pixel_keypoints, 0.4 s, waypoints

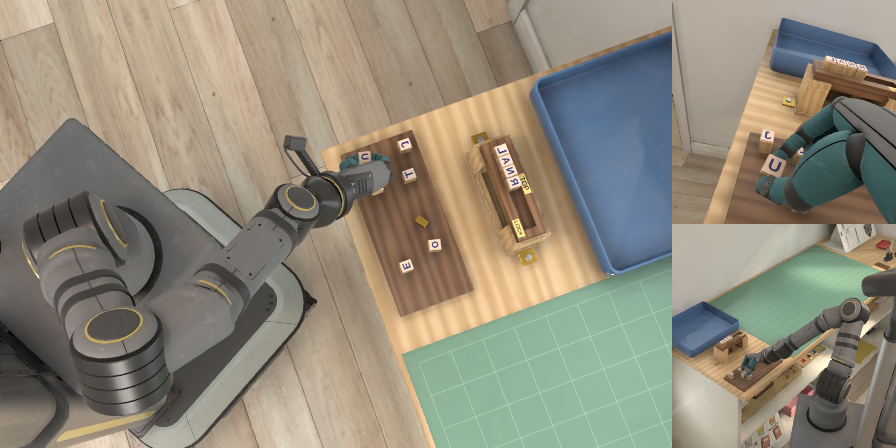R 43 -94 1280, -2 -35 93, 100 -5 0, 6, tips 13 25 104, 14 50 105, 6 37 56. Base. Camera 1319, -1 -16 -99

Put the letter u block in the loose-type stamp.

R612453452586415456600411456t501511497i501490497m500500498 B500500500
